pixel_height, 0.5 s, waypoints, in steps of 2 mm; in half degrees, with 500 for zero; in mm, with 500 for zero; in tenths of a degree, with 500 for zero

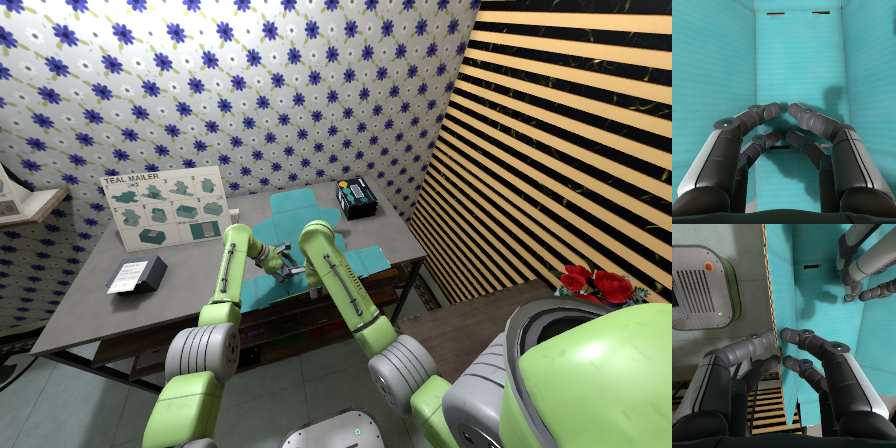R -61 641 370, -7 99 9, -27 -10 96, 2, tips 18 -15 144, 18 4 143, -18 5 143, -18 -12 146. L -161 699 464, 48 87 14, 27 1 -96, 6, tips 18 11 146, 18 -11 147, -18 -11 147, -18 11 147. Base. Camera 1526, 0 70 71, 100 0 0

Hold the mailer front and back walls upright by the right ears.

R330275457490509538508t500500502i500510502m500508502r500497500 L292273408499500499501t500500501i500500500m500501500r500501502 B500500500
